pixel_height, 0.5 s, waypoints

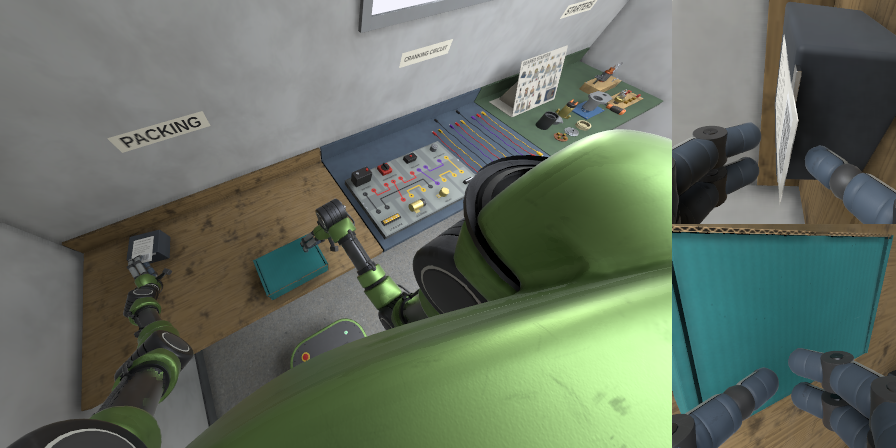R -104 782 348, -61 77 -19, -63 -61 -48, 6, tips 0 -12 146, 12 11 146, -12 11 147. L -762 842 305, -62 9 78, 6 100 -7, 26, tips 0 21 145, 12 -22 146, -12 -22 146. Base. Camera 919, 0 87 50, 100 0 0

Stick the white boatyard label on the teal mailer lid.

R307245138500500500501t500500500i500500501m500500500 L141261077500500500486t500494500i500506500m500507499
